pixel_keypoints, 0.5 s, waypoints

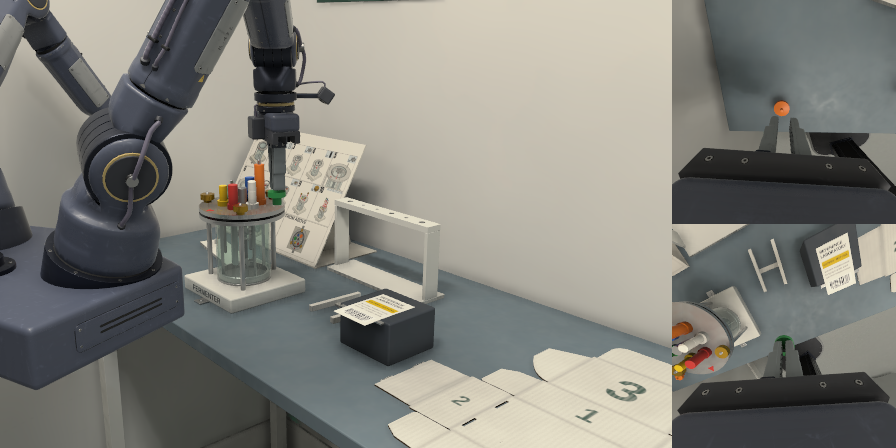R -100 -71 1203, 0 96 27, 37 25 -89, 4. L -486 -3 1589, 0 96 27, 60 22 -77, 16. Base. Camera 1290, 0 -96 -27

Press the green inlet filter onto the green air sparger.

R409272583410369579413371584 L280429504287509504281504504 B500500500
